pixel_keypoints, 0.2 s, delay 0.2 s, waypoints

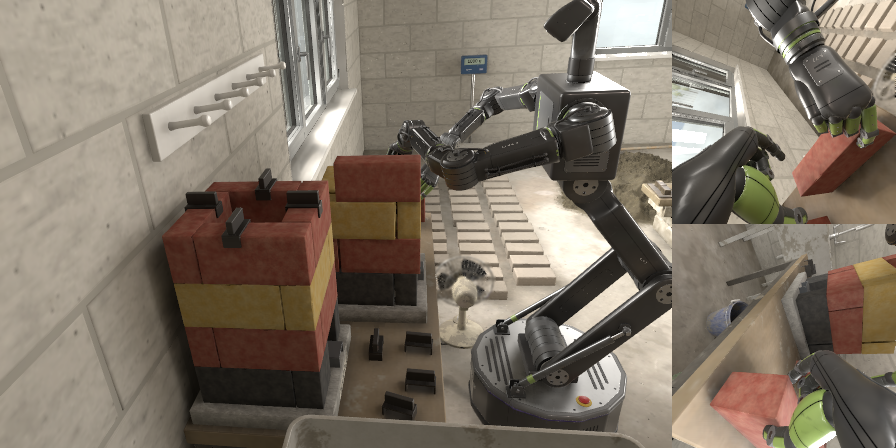R 291 -97 1786, -53 70 47, -20 43 -88, 32, tips 16 15 125, 15 79 125, 6 45 63, -10 43 56, -22 42 51. L 201 -170 1717, -36 80 49, -20 44 -87, 42, tips 15 -8 125, 15 -86 126, 6 -43 75, -10 -40 66, -21 -39 60. Base. Camera 813, -7 -89 -44

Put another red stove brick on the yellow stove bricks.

R600419500579454496579460504t499531492i503469492m500500500r500500500l500500500 L565394543550443540552431544t500500500i500500500m500500500l500500499 B500500500
